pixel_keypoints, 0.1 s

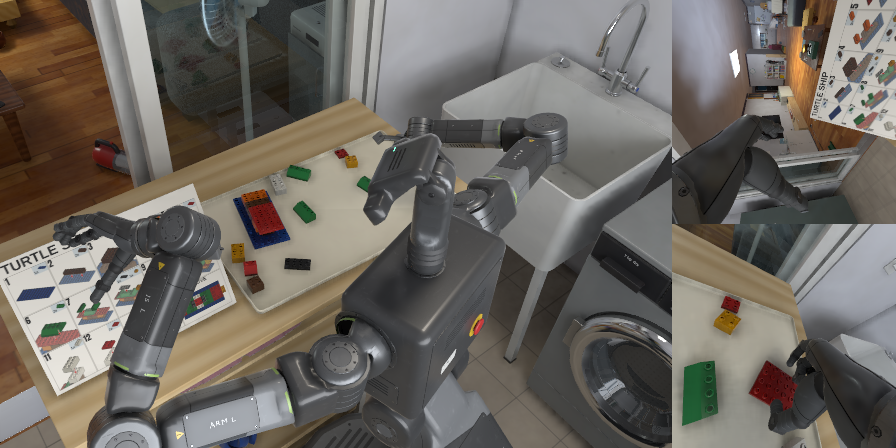R 179 -164 1794, -4 70 71, -9 -71 69, 36, tips 16 12 112, 15 82 112, 7 43 75, -10 40 66, -22 39 59. L -401 69 1011, -73 65 20, 51 72 -46, 96, tips 15 12 123, 21 -106 124, 4 -106 125, -13 -107 122, -28 -104 102. Base. Camera 1201, 4 -70 -72

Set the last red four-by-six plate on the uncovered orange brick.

R567364503563425501560403504t500499500i500500500m500500499r500500500l500500500 L299490500262605500238523500 B500500500
